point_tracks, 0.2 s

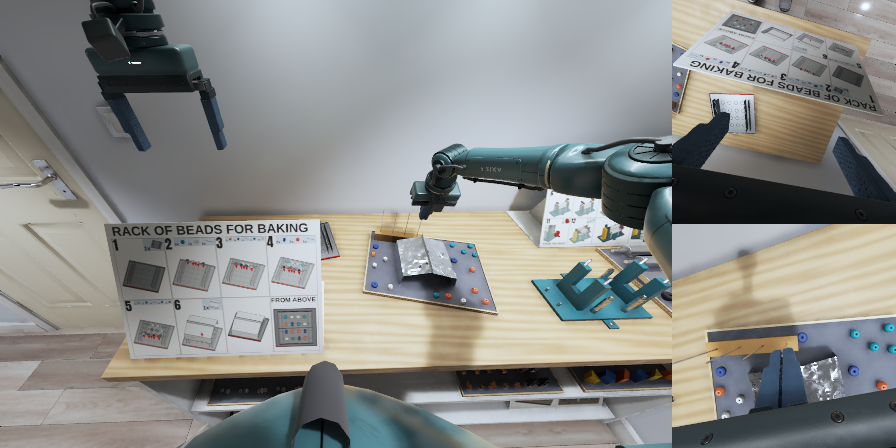R 257 -27 706, 3 53 85, 100 2 -5, 1. L -244 -130 380, 0 76 65, -100 3 -3, 110. Base. Camera 573, 0 -76 -65
0: (436.3, 186.8, 0.605)
1: (419.4, 213.8, 0.707)
2: (426.5, 214.0, 0.706)
10: (139.6, 45.8, 0.302)
11: (137.7, 140.8, 0.378)
12: (222.0, 139.4, 0.382)
base: (0.000, 0.000, 0.000)

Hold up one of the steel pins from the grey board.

0: (437.8, 187.2, 0.597)
1: (420.3, 213.4, 0.701)
2: (427.3, 213.5, 0.700)
